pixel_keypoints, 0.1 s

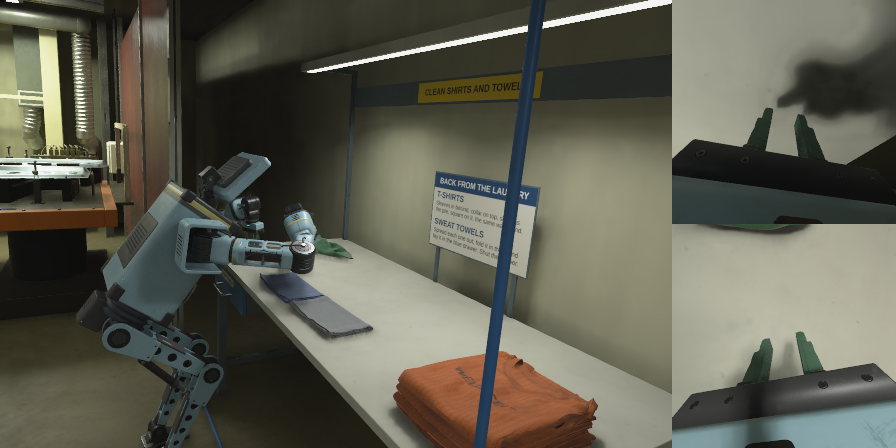R -111 121 2024, 29 81 52, 93 -10 -36, 34. L -392 106 2219, 4 97 26, -74 -14 66, 32. Base. Camera 1404, 6 -98 -20

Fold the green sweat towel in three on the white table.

R471504512475536513485535512 L416496500 B500500500
